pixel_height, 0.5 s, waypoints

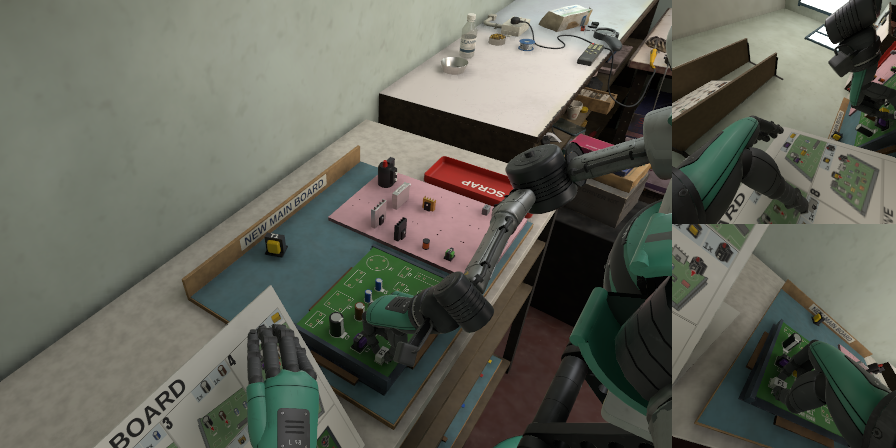R 54 705 533, -4 100 5, -76 -6 65, 1, tips 15 35 124, 17 57 125, 7 45 63, -10 43 56, -22 42 51. L -90 545 367, -39 59 71, -18 71 -68, 96, tips 15 12 123, 21 -106 124, 4 -106 125, -13 -107 122, -28 -104 102. Base. Camera 765, -2 63 78, 100 3 0

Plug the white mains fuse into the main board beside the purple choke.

R383350061500500500507t500494500i499507500m500499504r500498503l500499503 L276383220 B500500500
